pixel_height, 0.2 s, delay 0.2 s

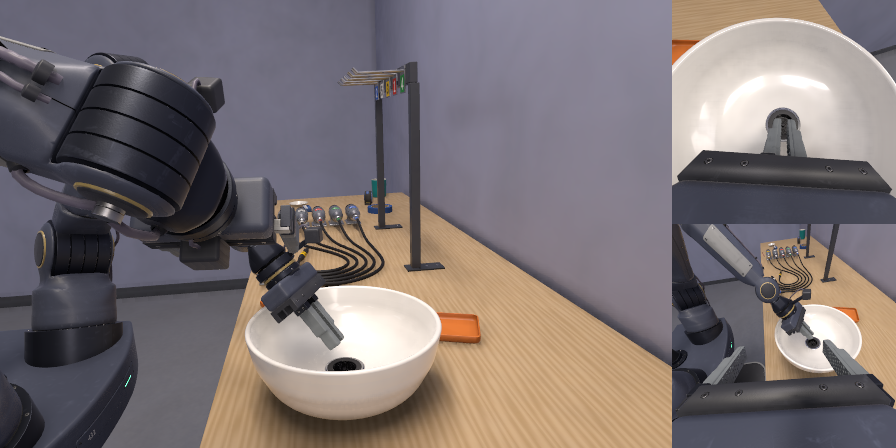R -113 121 453, 0 51 86, 100 1 -1, 110. L -21 334 643, 60 77 -22, -35 0 -94, 8. Camera 416, -1 23 97, 100 5 0

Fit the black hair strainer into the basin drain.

R234242295500500500500 L318311124501500503540
